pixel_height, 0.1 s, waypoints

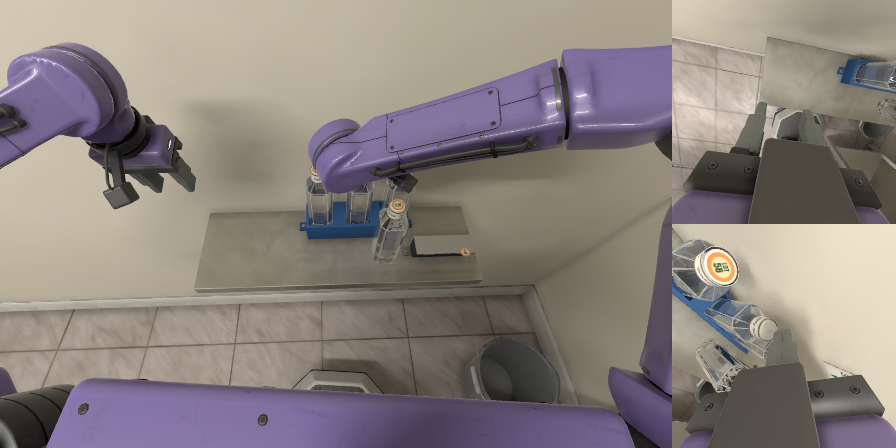R 56 438 417, 22 71 67, 22 -70 68, 0. L -274 403 329, -1 98 21, 100 0 3, 44. Base. Head 3 59. Camera 704, 0 85 52, 100 0 0

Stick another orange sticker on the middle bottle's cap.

R361159258500499500502 L172181302500500500500 B500500500 E495499
